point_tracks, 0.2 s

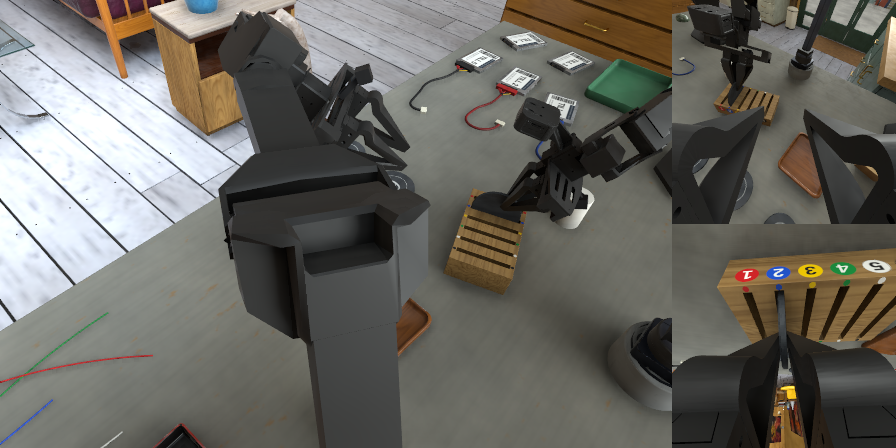R 258 -32 714, -54 38 75, -40 67 -63, 4. L 69 -80 546, 80 53 27, -19 66 -73, 36. Camera 562, 5 -67 -74
0: (579.6, 163.7, 0.624)
1: (507.3, 196.5, 0.722)
2: (504.5, 206.8, 0.707)
10: (310.1, 90.4, 0.513)
11: (392.6, 167.6, 0.525)
12: (397.5, 140.7, 0.566)

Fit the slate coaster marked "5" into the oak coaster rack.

0: (579.2, 164.4, 0.625)
1: (508.1, 192.6, 0.730)
2: (502.7, 211.8, 0.701)
10: (310.1, 90.4, 0.513)
11: (392.6, 167.6, 0.526)
12: (397.4, 140.6, 0.566)
